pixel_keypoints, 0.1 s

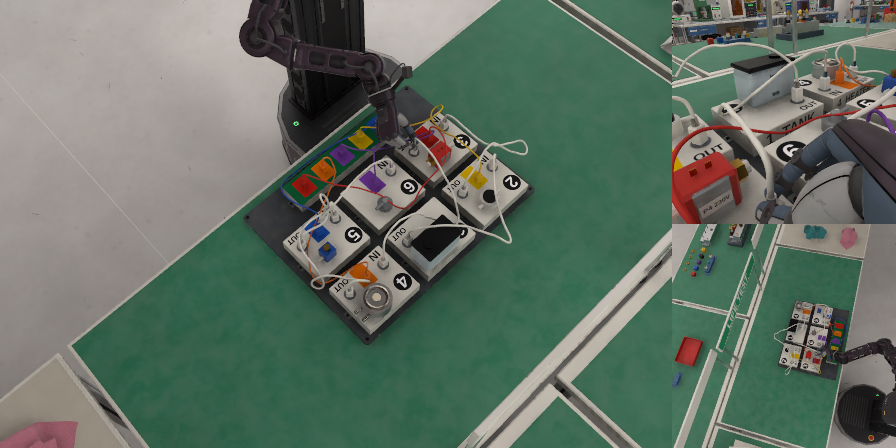R 178 -186 1657, 68 52 51, -30 84 -45, 0, tips 18 32 103, 18 48 106, 6 38 53, -8 34 48, -18 34 44. Base. Camera 1486, -5 -44 -90

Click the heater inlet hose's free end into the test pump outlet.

R543335499577371502573390498t495482501i497515500m500500507r500500504l500499505 B500500500
